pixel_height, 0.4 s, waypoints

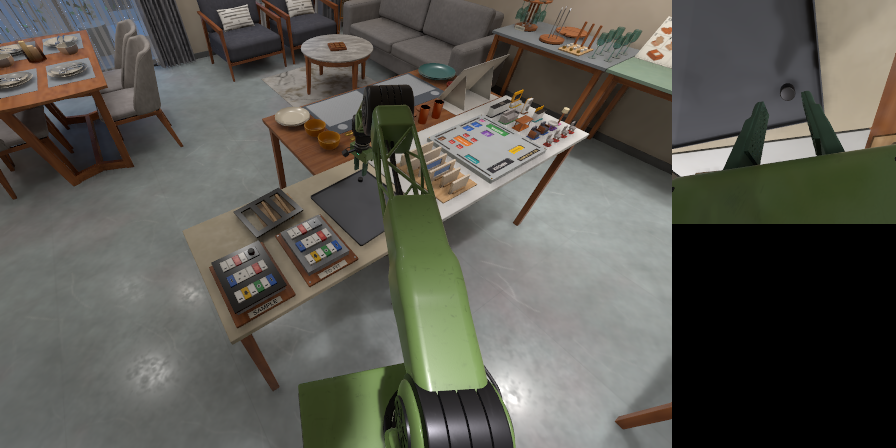R 113 922 1127, 0 100 -1, -60 1 80, 44. Head -11 49. Camera 987, 0 75 66, 100 0 0

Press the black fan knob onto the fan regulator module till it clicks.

R359174039501499500500 E500500
